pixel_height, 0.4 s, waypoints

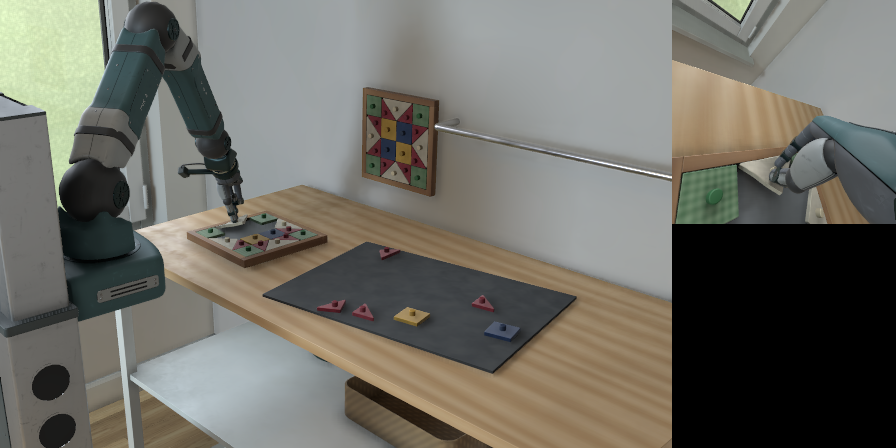R -248 669 1910, 13 99 -5, 13 4 99, 0, tips 15 37 124, 16 55 125, 6 44 68. Base. Camera 710, 0 34 94, 100 0 0

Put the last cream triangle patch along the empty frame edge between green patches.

R234216038500500500504t501495500i500505500m500500500 B500500500
